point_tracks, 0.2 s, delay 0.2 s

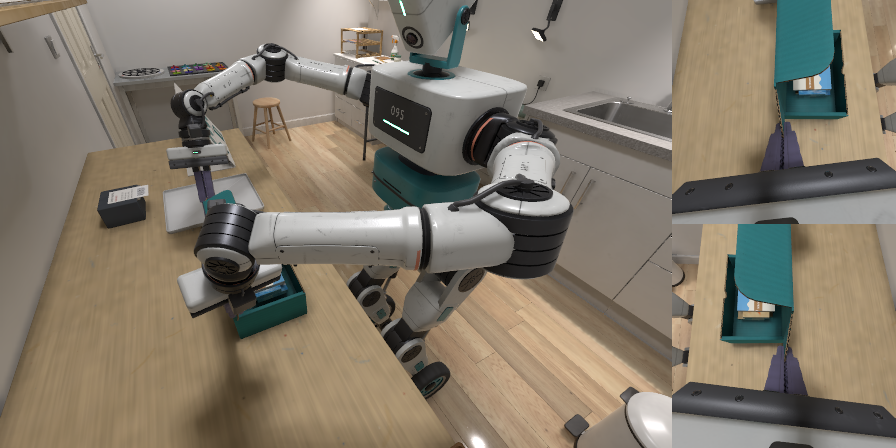R -317 -26 765, 9 97 24, -96 15 -25, 2. L -181 150 540, -25 52 81, 83 -32 46, 2. Base. Camera 1404, 0 -79 -61
0: (200.1, 164.5, 0.736)
1: (214.2, 211.9, 0.768)
2: (204.9, 213.2, 0.762)
10: (232.2, 283.0, 0.443)
11: (239.8, 304.3, 0.546)
12: (227.5, 309.9, 0.535)
base: (0.000, 0.000, 0.000)

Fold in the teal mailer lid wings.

0: (224.3, 165.2, 0.736)
1: (225.1, 213.6, 0.763)
2: (218.2, 212.1, 0.767)
10: (263.3, 261.1, 0.480)
11: (250.6, 292.4, 0.567)
12: (244.3, 300.3, 0.552)
